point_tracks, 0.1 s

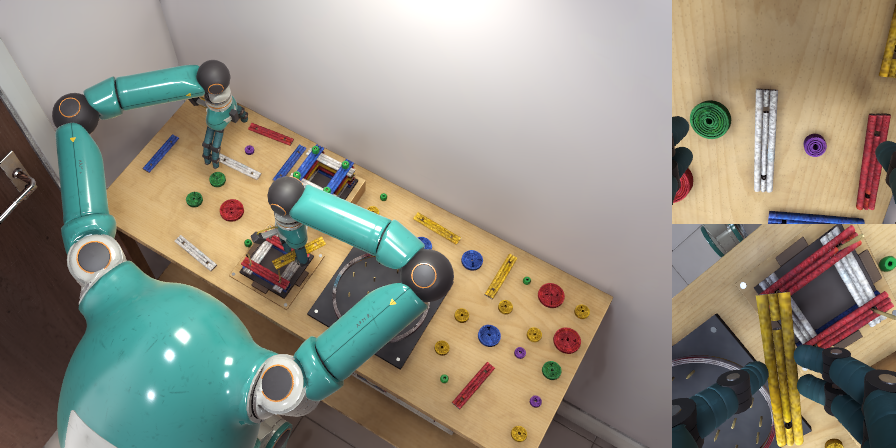R -87 58 1646, 2 47 88, -43 -79 43, 18, tips 0 -20 146, 12 15 147, -12 16 146. L -260 -204 1865, 1 47 88, 48 -77 41, 126, tips 0 73 145, 12 -72 146, -12 -72 146. Base. Camera 1612, -2 -48 -88
0: (290.3, 223.7, 1.540)
1: (298.0, 257.4, 1.638)
2: (290.7, 243.0, 1.654)
3: (0.000, -0.020, 0.146)
4: (0.012, 0.015, 0.147)
5: (-0.012, 0.016, 0.146)
10: (220.0, 108.3, 1.759)
11: (243.1, 116.7, 1.895)
12: (210.4, 160.8, 1.835)
13: (0.000, 0.073, 0.145)
14: (0.012, -0.072, 0.146)
15: (-0.012, -0.072, 0.146)
base: (0.000, 0.000, 0.000)

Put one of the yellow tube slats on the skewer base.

0: (268.4, 213.6, 1.548)
1: (277.0, 244.5, 1.649)
2: (270.5, 236.9, 1.658)
3: (0.000, -0.013, 0.144)
4: (0.012, 0.010, 0.145)
5: (-0.012, 0.013, 0.145)
10: (220.1, 108.4, 1.759)
11: (243.2, 116.8, 1.895)
12: (210.3, 160.9, 1.835)
14: (0.012, -0.073, 0.146)
